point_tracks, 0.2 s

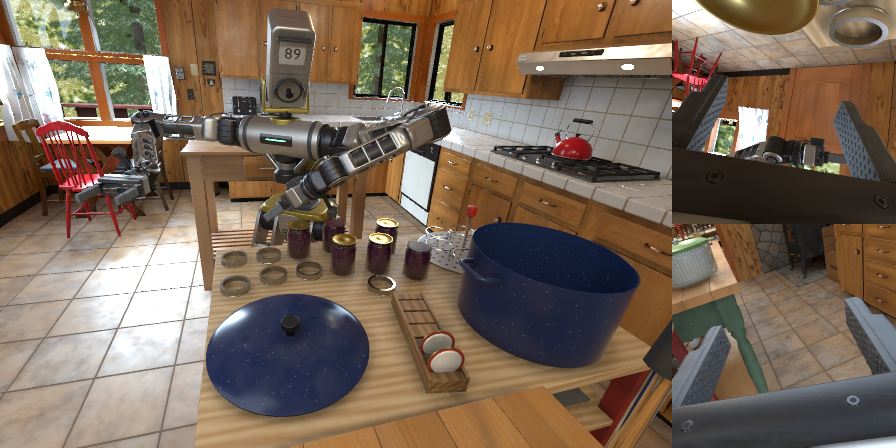R -587 -64 817, -5 44 -90, -100 -7 2, 88. L -157 -36 901, -73 43 54, -42 34 -84, 81. Base. Camera 482, 5 -91 -41
0: (129.1, 181.8, 0.924)
1: (120.8, 198.9, 0.815)
2: (78.2, 196.0, 0.818)
10: (307.7, 188.9, 0.837)
11: (266.9, 216.0, 0.858)
12: (287.9, 204.7, 0.944)
base: (0.000, 0.000, 0.000)

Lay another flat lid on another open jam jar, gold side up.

0: (129.1, 181.7, 0.924)
1: (120.8, 198.8, 0.815)
2: (78.3, 195.9, 0.818)
10: (313.0, 187.7, 0.821)
11: (272.0, 216.9, 0.840)
12: (293.7, 207.7, 0.926)
